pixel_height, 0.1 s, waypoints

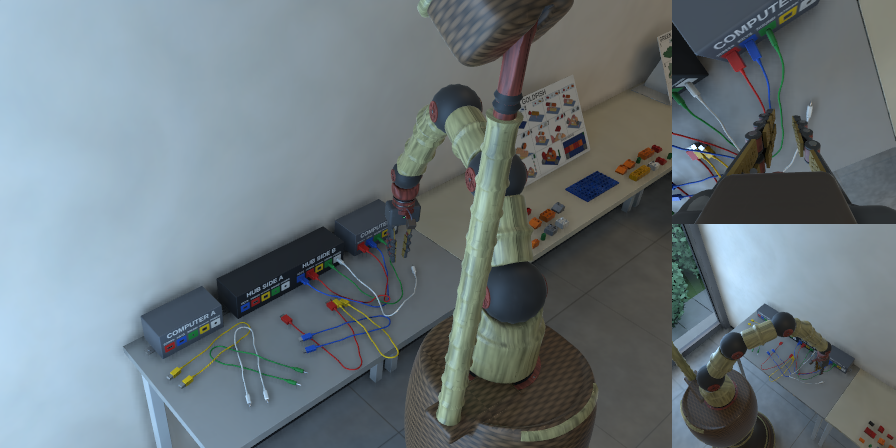R 219 1339 1622, 0 100 0, 97 0 24, 27. Base. Camera 1423, 2 61 79, 100 -3 0

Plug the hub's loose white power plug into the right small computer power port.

R410254073500513500500 B500500500
